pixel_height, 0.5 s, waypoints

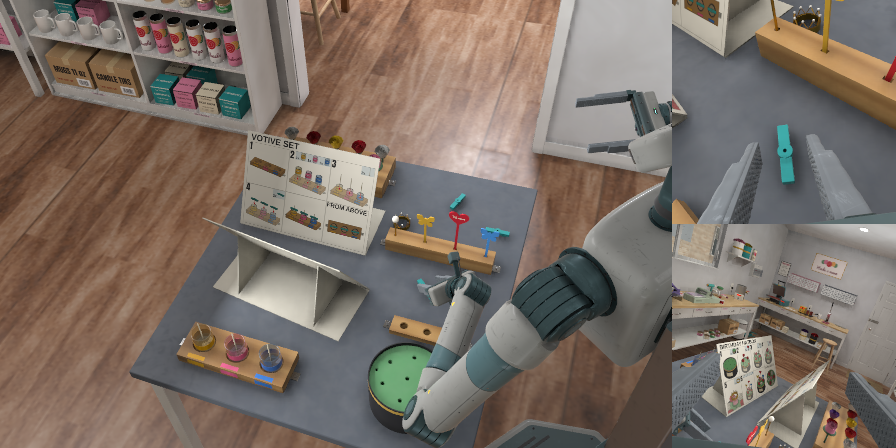R 531 1122 1282, -100 8 0, -1 -18 98, 128. L 166 1575 1164, -31 71 63, 90 0 45, 46. Base. Camera 1634, -5 75 66, 100 6 0

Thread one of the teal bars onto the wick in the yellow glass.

R586124513500500500500 L427285036501501500491 B500500500
